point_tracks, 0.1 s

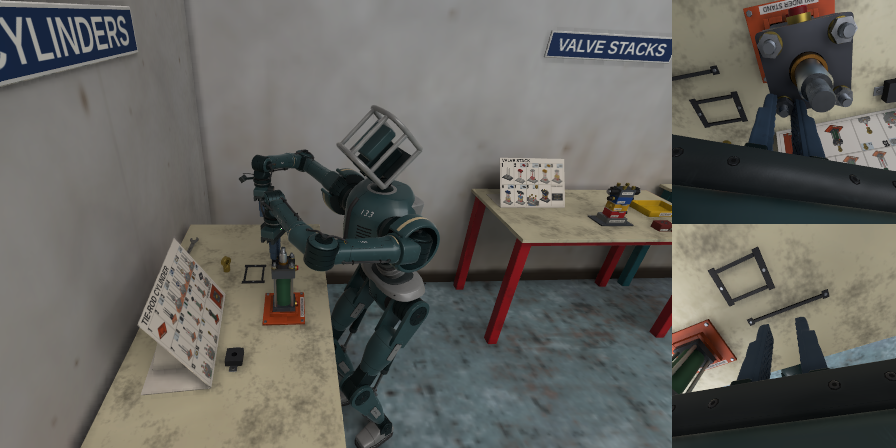R -298 -50 1547, -6 87 48, 5 -48 87, 25. L -213 106 1320, -5 88 47, -31 44 -84, 17. Base. Camera 967, 5 -87 -48
0: (261.4, 184.0, 1.489)
1: (261.1, 213.4, 1.527)
2: (263.5, 208.5, 1.566)
10: (273.3, 223.0, 1.263)
11: (271.9, 255.8, 1.304)
12: (276.6, 250.5, 1.335)
base: (0.000, 0.000, 0.000)

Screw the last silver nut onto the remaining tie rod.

0: (261.4, 183.9, 1.489)
1: (261.1, 213.4, 1.527)
2: (263.5, 208.4, 1.566)
10: (273.2, 223.3, 1.262)
11: (270.0, 255.1, 1.308)
12: (278.2, 251.5, 1.330)
